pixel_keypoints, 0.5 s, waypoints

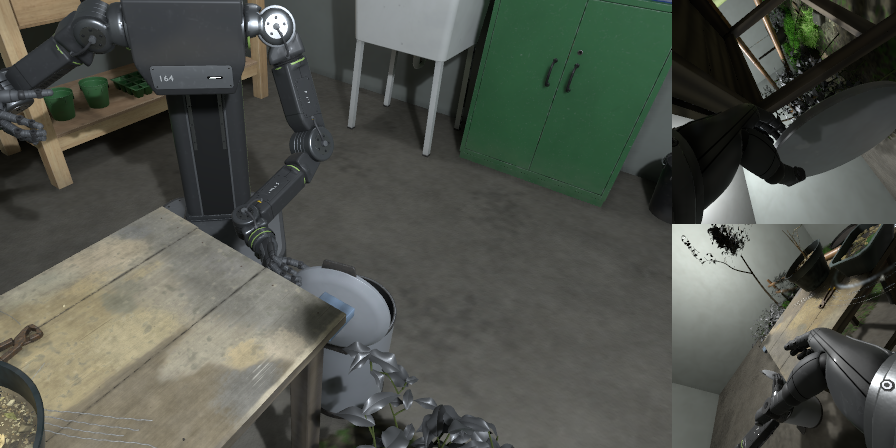R -555 -216 897, 97 -2 25, 16 81 -56, 81, tips 13 -10 103, 18 89 104, 3 90 105, -11 90 102, -24 88 86. L -79 118 1061, 93 35 -8, 27 -53 80, 51, tips 13 -8 105, 17 -72 105, 3 -71 105, -10 -71 103, -24 -73 91. Camera 1292, 5 -78 -62

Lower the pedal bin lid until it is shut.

R140325500213303500203357500t500500500i500500500r500500500 L441519539489540551488551549t500500500i500502500m500500500l500499501
